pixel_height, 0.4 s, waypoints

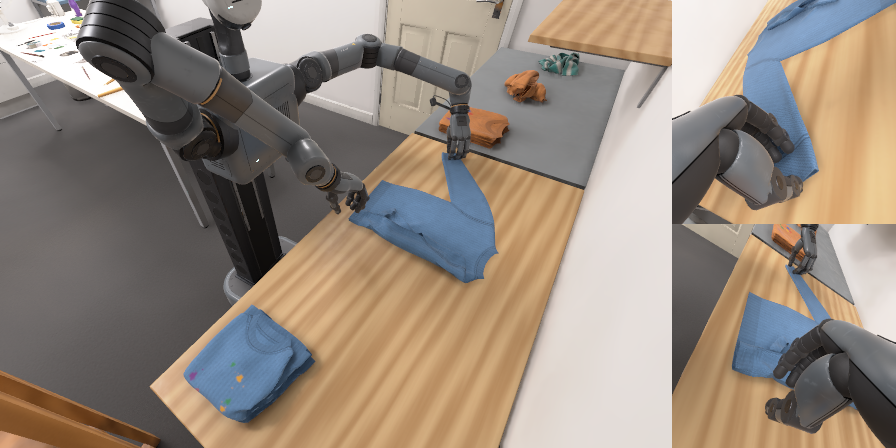R 6 603 628, -1 100 -1, 81 1 58, 23, tips 17 27 123, 25 66 124, 6 67 124, -14 67 121. L 405 715 1016, 0 100 -5, -3 5 100, 26, tips 17 -25 124, 25 -68 125, 6 -68 124, -15 -69 121. Camera 733, -2 73 68, 100 3 0

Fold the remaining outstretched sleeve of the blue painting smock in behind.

R338208132500503500499t500499500i500500500m500500500r500500500 L450153015500500500501t500501499i500499499m500500500r500500500
